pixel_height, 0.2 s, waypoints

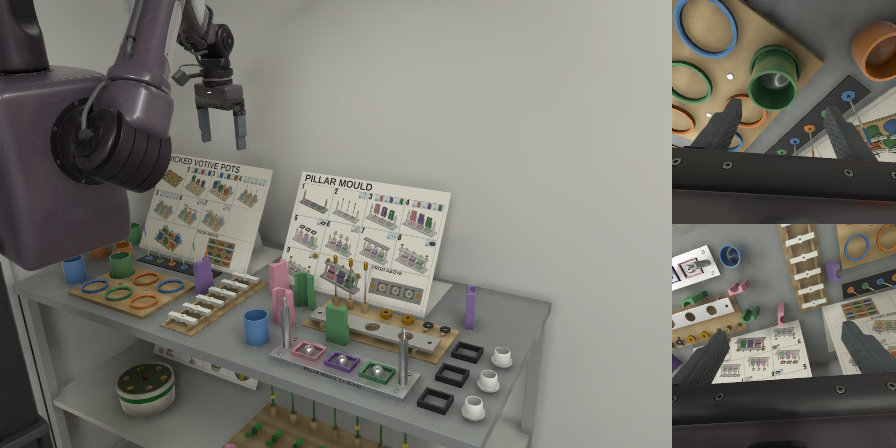R -255 308 1296, 0 100 0, -75 0 67, 110. L -607 620 1500, 23 97 0, 1 0 100, 80. Base. Camera 729, -1 37 93, 100 3 0

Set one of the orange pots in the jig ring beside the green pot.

R222139421500500500500 L117234104500500494500 B500500500
